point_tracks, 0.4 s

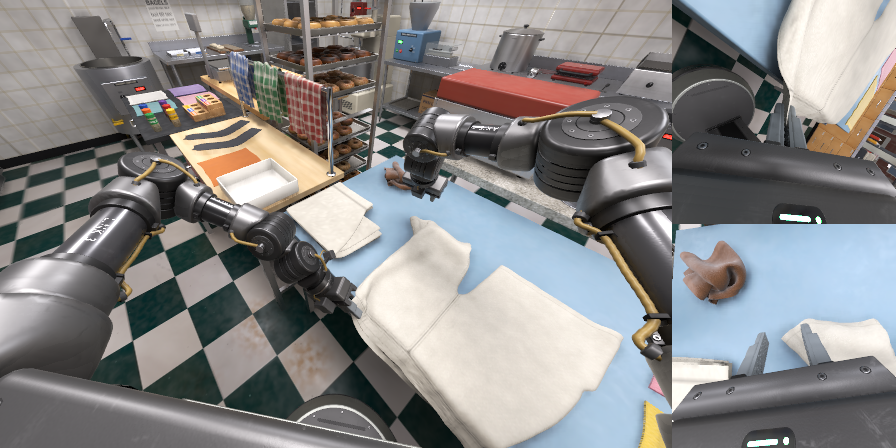R 281 -95 713, 35 25 90, 78 45 -43, 46. L 48 221 558, 63 67 39, 68 -22 -70, 3. Base. Head 9 46. Camera 1420, 0 -70 -72
0: (423.3, 176.6, 0.605)
1: (413.6, 189.2, 0.727)
2: (433.4, 197.3, 0.699)
10: (323.0, 284.7, 0.511)
11: (357.9, 311.9, 0.550)
12: (351.1, 311.4, 0.567)
base: (0.000, 0.000, 0.000)
head: (0.152, 0.800)

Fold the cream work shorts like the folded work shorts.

0: (425.8, 177.3, 0.604)
1: (416.0, 189.8, 0.726)
2: (435.9, 198.1, 0.697)
10: (325.5, 285.0, 0.511)
11: (359.5, 312.8, 0.550)
12: (353.6, 312.2, 0.564)
base: (0.001, 0.000, 0.004)
